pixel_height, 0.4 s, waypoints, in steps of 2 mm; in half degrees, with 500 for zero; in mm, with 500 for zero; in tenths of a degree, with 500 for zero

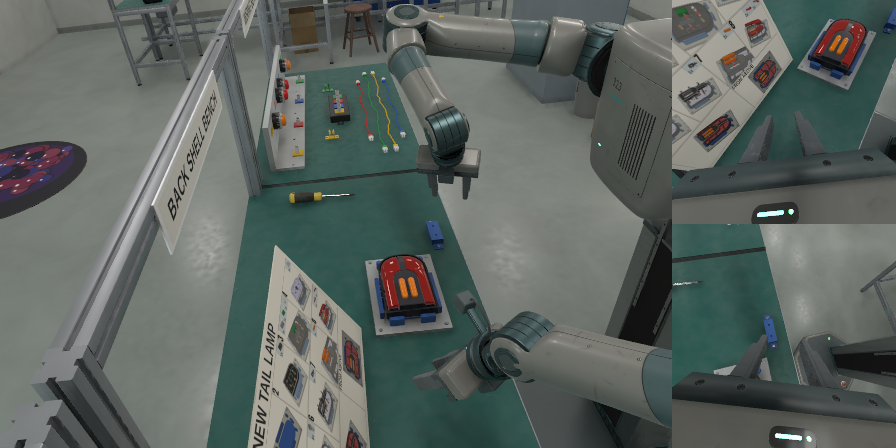R 211 662 976, 15 87 47, 95 0 -31, 60. L 95 732 520, -39 81 45, 76 0 65, 40. Base. Camera 1705, -6 60 80, 100 10 0

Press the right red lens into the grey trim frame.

done
